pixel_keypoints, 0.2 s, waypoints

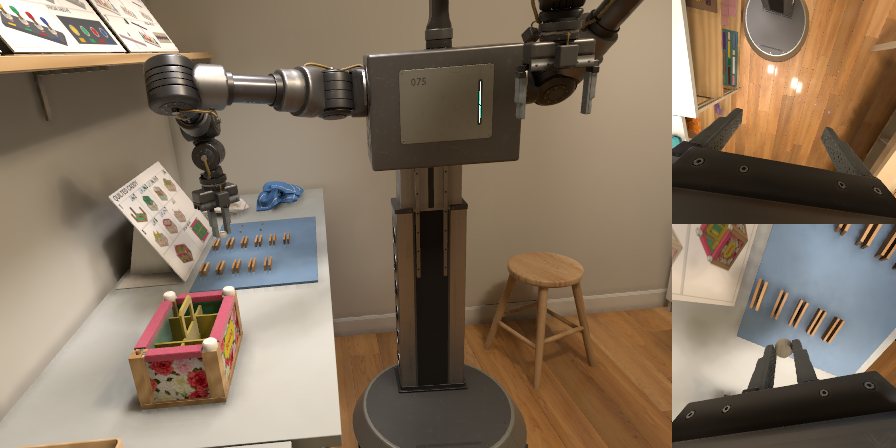R -308 18 1290, 7 94 34, 75 -28 60, 24. L 405 -213 893, 8 94 34, 100 -7 -2, 110. Base. Camera 576, -8 -94 -34

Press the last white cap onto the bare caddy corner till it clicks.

R372447450377516456384512446 L720226500750324500680332500 B500500500
